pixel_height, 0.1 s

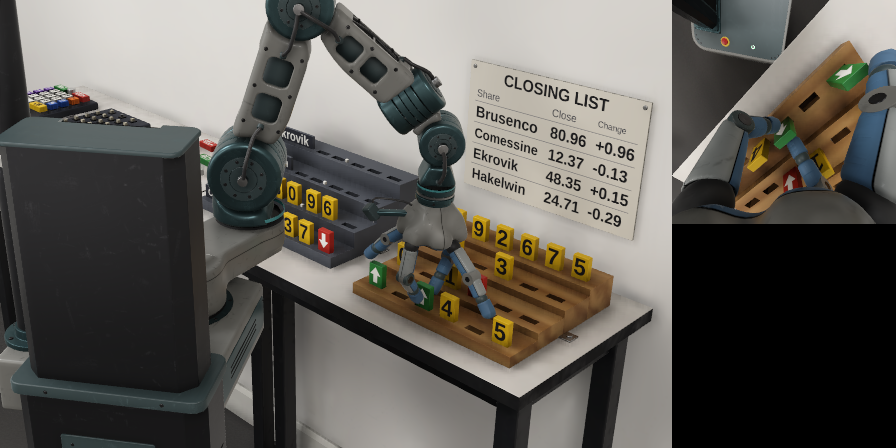R 149 753 1407, -4 100 4, 71 0 70, 20, tips 0 -20 157, 124 0 138, 0 20 158, -124 0 138. Base. Camera 764, 0 41 91, 100 -1 0

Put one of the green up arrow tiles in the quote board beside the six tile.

R425288011500500500488t500506500i500500500m500494500 B500500500
